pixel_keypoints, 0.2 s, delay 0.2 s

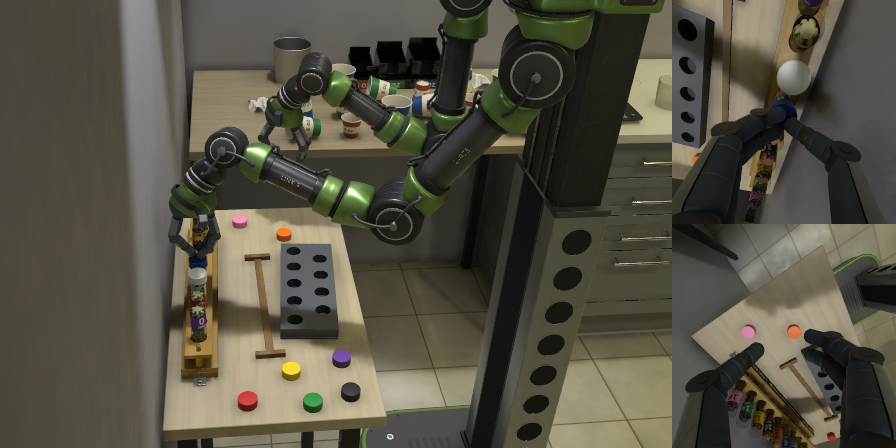R -124 -160 1909, -4 84 55, 95 21 -25, 43, tips 0 -31 146, 12 30 146, -12 30 146. L -282 52 1614, -4 84 55, -95 13 -27, 0, tips 0 9 144, 12 -7 145, -12 -9 145. Base. Camera 1984, 4 -84 -54

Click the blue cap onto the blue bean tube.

R448331500434395500461403500t500500500i500500500m500500500 L357465502354542502367539503t500503502i500496502m500498502 B500500500
